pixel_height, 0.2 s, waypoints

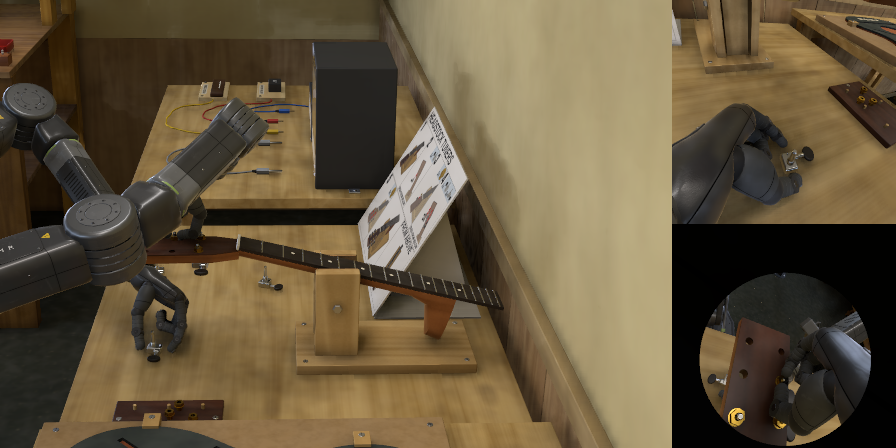R -246 673 1515, -1 100 1, -96 -1 27, 2, tips 18 34 107, 19 58 108, 7 44 74, -10 40 66, -22 39 59. L -282 851 1494, -9 70 -71, -99 -2 11, 22, tips 15 -21 124, 15 -74 125, 6 -44 69, -10 -40 62, -22 -40 55. Base. Camera 865, 1 39 92, 100 -2 0

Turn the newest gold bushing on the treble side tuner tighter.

R174238193500489498498t500502497i501496497m500500500r500500499l500500500 L156338021500500500500t500500500i500500501m500500504r500500502l501501503 B500500500
